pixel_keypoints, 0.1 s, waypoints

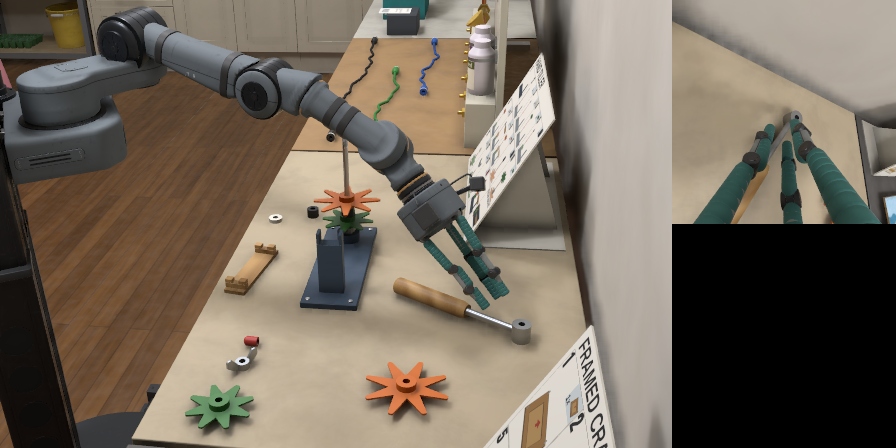R 254 113 1355, 58 81 -11, 50 -46 -73, 29. Base. Camera 792, -4 -89 -46

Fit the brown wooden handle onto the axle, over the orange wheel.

R611518499645615499664598499 B500500500
